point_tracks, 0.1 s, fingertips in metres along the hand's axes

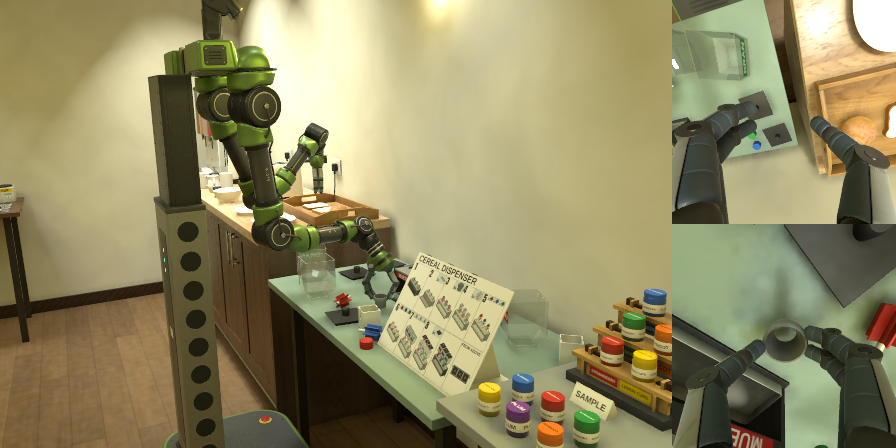R 153 240 2096, 4 98 22, -93 -5 37, 42, tips 0 -29 144, 12 30 146, -12 29 146. L -75 -147 2525, 4 97 22, -9 -22 97, 59, tips 0 38 145, 12 -38 146, -12 -38 147. Base. Camera 1494, -4 -98 -22
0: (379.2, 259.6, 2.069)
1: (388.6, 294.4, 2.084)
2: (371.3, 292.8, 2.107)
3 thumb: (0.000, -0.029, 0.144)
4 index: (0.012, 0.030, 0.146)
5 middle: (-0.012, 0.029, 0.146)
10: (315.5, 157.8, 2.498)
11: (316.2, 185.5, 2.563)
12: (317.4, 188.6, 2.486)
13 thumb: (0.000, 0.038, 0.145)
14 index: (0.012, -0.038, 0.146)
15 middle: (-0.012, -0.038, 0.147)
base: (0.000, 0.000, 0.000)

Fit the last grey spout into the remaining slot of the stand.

0: (383.4, 243.8, 2.060)
1: (386.4, 278.5, 2.082)
2: (379.8, 277.6, 2.092)
3 thumb: (0.000, -0.010, 0.138)
4 index: (0.012, 0.012, 0.142)
5 middle: (-0.012, 0.013, 0.142)
10: (315.4, 157.8, 2.498)
11: (316.1, 185.5, 2.563)
12: (317.3, 188.6, 2.486)
13 thumb: (0.000, 0.039, 0.145)
15 middle: (-0.012, -0.038, 0.146)
